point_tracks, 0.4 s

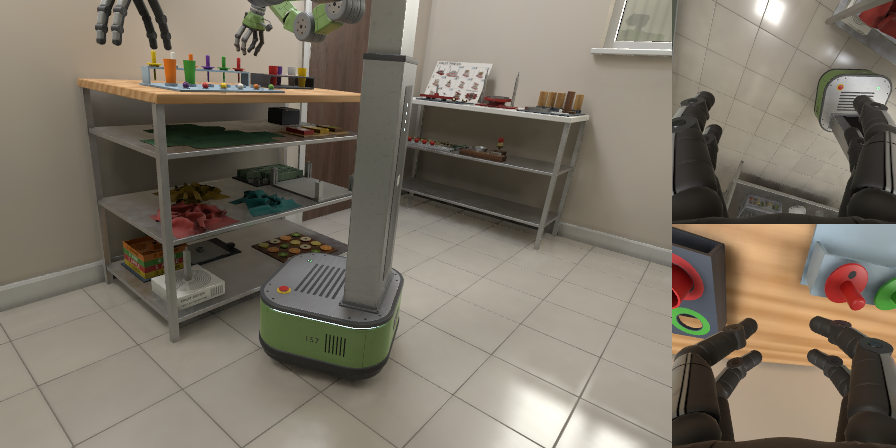R -368 -720 1760, -36 80 49, -51 27 -82, 49, tips 18 -33 147, 18 32 147, -18 32 146, -18 -32 146. L -413 -379 879, -7 94 34, 29 -31 91, 126, tips 18 74 147, 18 -74 147, -18 -74 147, -18 74 147. Base. Camera 962, 7 -94 -34
0: (254.0, 19.7, 1.701)
1: (251.9, 50.0, 1.788)
2: (240.5, 48.9, 1.731)
3: (0.018, -0.033, 0.147)
4: (0.018, 0.032, 0.147)
5: (-0.018, 0.032, 0.146)
6: (-0.018, -0.032, 0.146)
10: (129.9, -26.0, 0.838)
11: (159.0, 42.5, 0.945)
12: (108.4, 36.9, 0.813)
13: (0.018, 0.074, 0.147)
14: (0.018, -0.074, 0.147)
15: (-0.018, -0.074, 0.147)
16: (-0.018, 0.074, 0.147)
base: (0.000, 0.000, 0.000)

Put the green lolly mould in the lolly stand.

0: (239.6, 16.3, 1.614)
1: (238.0, 48.5, 1.699)
2: (225.6, 47.1, 1.643)
4: (0.018, 0.033, 0.146)
6: (-0.018, -0.031, 0.146)
10: (130.0, -26.0, 0.838)
11: (159.0, 42.5, 0.945)
12: (108.4, 36.9, 0.813)
